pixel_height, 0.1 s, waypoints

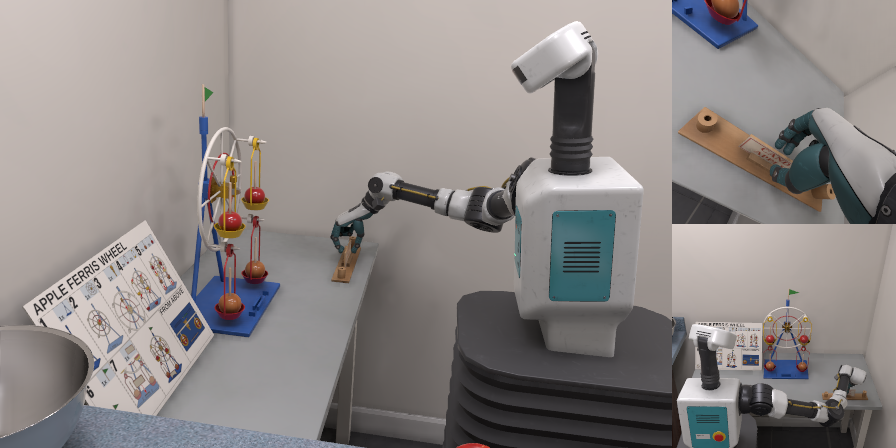R 64 687 1723, 0 100 0, -99 0 16, 21, tips 15 29 124, 23 65 125, 6 65 125, -10 40 66, -22 39 59. Base. Camera 738, 1 34 94, 100 -4 0

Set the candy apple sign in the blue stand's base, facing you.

R347247051500500500479t500511500i500489500m500488500r500500500l501500499 B500500500
